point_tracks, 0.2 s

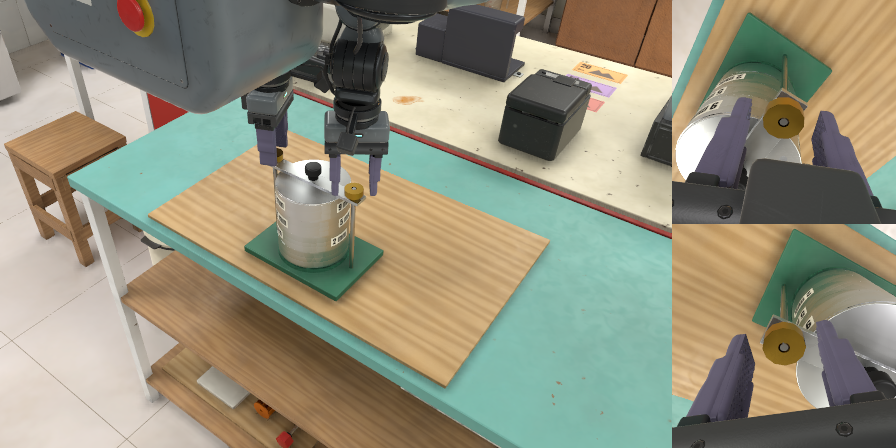R 29 -63 982, -1 77 64, -100 -1 -1, 50. L -107 -130 1058, -1 77 64, 24 -62 75, 50. Base. Camera 791, 1 -77 -64
0: (355.8, 118.2, 0.905)
1: (374.9, 184.1, 0.982)
2: (331.5, 183.8, 0.981)
10: (269.0, 84.6, 0.981)
11: (279.1, 137.4, 1.084)
12: (266.4, 158.9, 1.032)
base: (0.000, 0.000, 0.000)

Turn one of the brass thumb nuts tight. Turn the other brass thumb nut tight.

0: (365.9, 102.4, 0.884)
1: (384.7, 171.0, 0.961)
2: (340.3, 170.7, 0.960)
10: (263.5, 64.6, 0.972)
11: (274.1, 119.8, 1.075)
12: (261.1, 140.6, 1.023)
